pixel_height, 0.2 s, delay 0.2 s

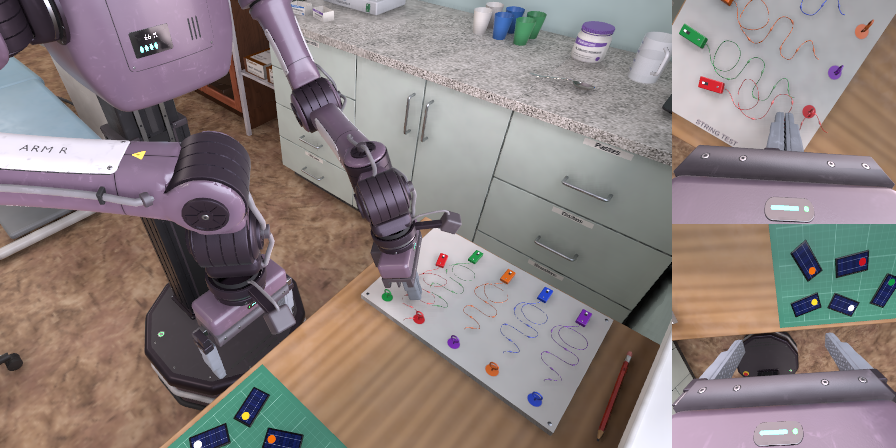R -119 524 319, 0 100 0, -68 0 -73, 110. L 132 586 449, 33 94 -9, -26 0 -97, 1. Camera 611, 0 69 73, 100 1 0

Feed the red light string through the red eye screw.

R253338088500500500500 L415290026500500500499
